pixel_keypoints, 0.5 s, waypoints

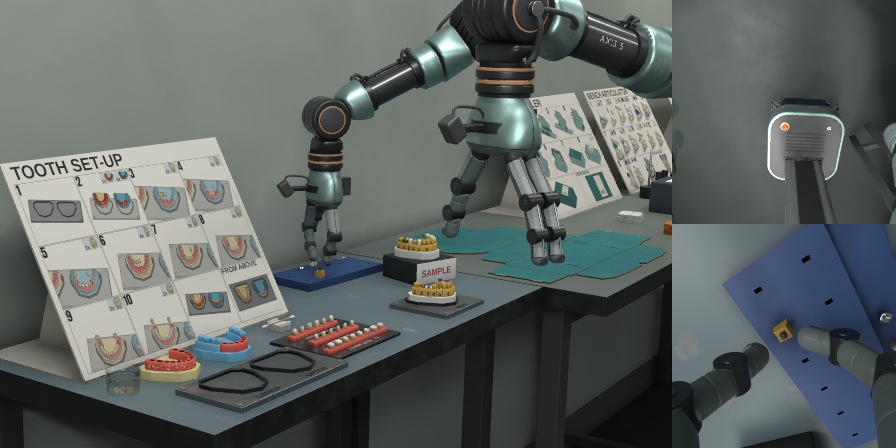R -22 52 1928, -2 98 19, -38 -19 90, 61, tips 0 -18 145, 12 17 146, -12 102 129. L 169 13 1173, -2 98 19, -56 -17 81, 126, tips 0 75 145, 12 -74 147, -12 -74 147. Base. Camera 1293, 2 -98 -19

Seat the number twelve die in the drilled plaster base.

R488459502494569503478554501t500500500i500500499m500500500 L664346500614499500709536500 B500500500
